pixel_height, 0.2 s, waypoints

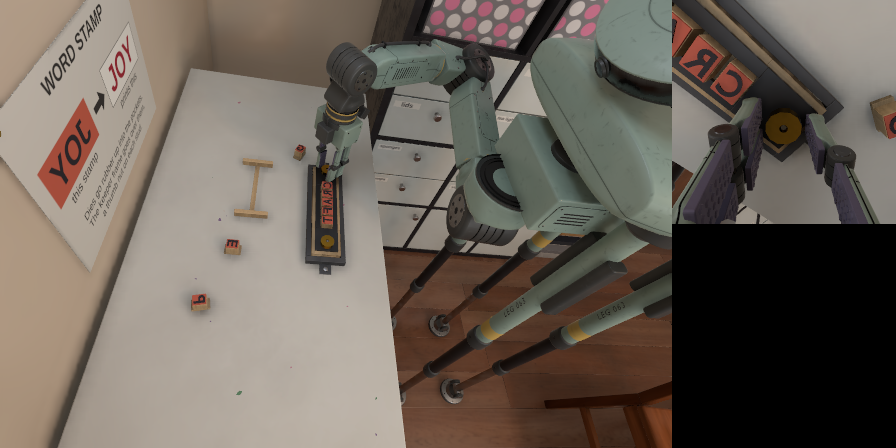R 94 606 598, 0 100 0, -70 -1 72, 34. Base. Camera 658, 15 80 58, 98 -18 0

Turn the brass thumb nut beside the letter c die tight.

R327165051500445500500 B500500500
